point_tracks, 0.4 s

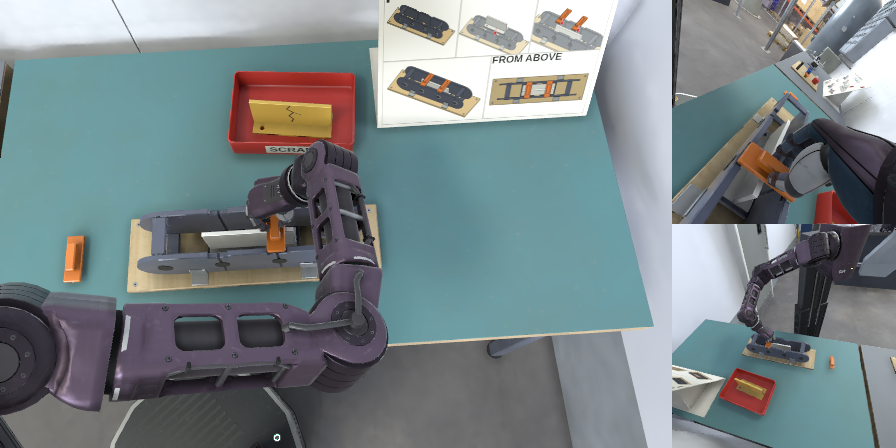R -104 -3 936, 1 34 94, -100 3 -1, 11, tips 13 25 105, 21 48 106, 4 49 105, -8 36 47, -18 35 43. Base. Camera 1006, -1 -34 -94
0: (262.7, 193.1, 0.823)
1: (281.1, 221.2, 0.936)
2: (262.5, 221.7, 0.936)
3: (0.013, 0.025, 0.105)
4: (0.021, 0.048, 0.106)
5: (0.004, 0.049, 0.105)
6: (-0.008, 0.036, 0.047)
7: (-0.018, 0.035, 0.043)
base: (0.000, 0.000, 0.000)

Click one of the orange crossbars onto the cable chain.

0: (262.5, 195.8, 0.823)
1: (277.7, 223.6, 0.935)
2: (265.5, 224.0, 0.935)
3: (0.018, 0.047, 0.097)
4: (0.017, 0.036, 0.101)
5: (0.004, 0.041, 0.101)
6: (-0.008, 0.037, 0.047)
